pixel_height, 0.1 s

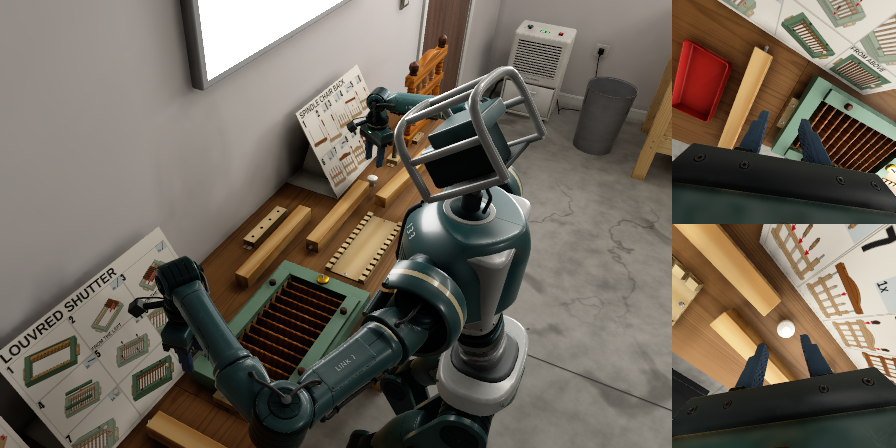R 146 973 1541, 0 100 0, -56 0 83, 45. L -252 889 693, -1 100 0, 22 0 98, 43. Base. Camera 1075, 2 63 78, 100 -3 0

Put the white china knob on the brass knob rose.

R373159098500516500500 L193354186
